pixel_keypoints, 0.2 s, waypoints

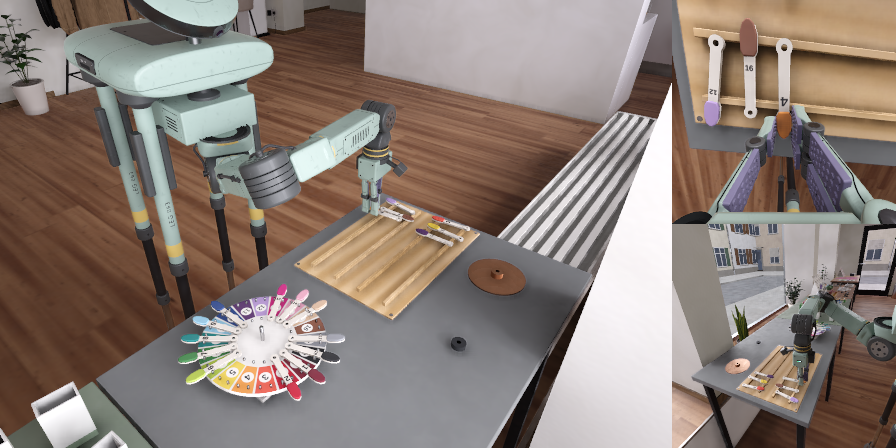R 99 -50 1245, 0 83 55, -56 46 -69, 17. Base. Camera 690, -1 -83 -55

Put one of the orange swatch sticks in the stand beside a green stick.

R536402478537460478531467481 B500500500
